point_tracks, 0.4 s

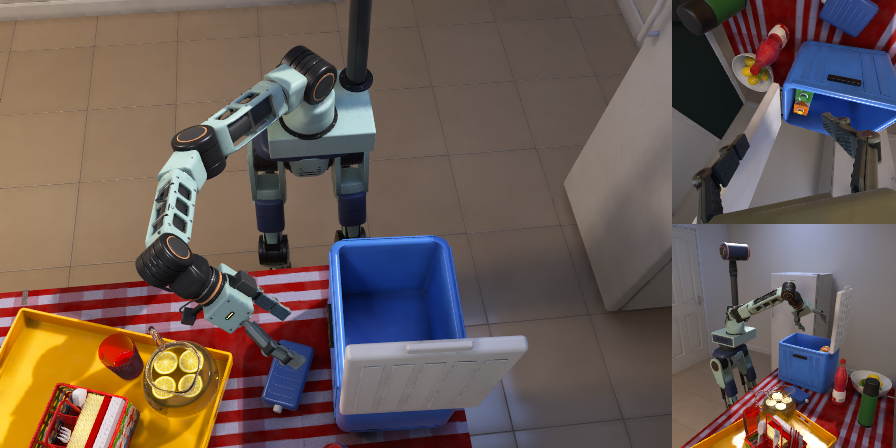R -82 202 1171, 67 52 53, -25 -51 82, 120. Camera 1602, 2 -50 -86
0: (239.7, 305.5, 1.108)
1: (297.6, 362.5, 1.114)
2: (282.3, 311.3, 1.229)

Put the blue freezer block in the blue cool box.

0: (241.5, 303.5, 1.177)
1: (294.7, 352.2, 1.215)
2: (255.3, 314.4, 1.311)
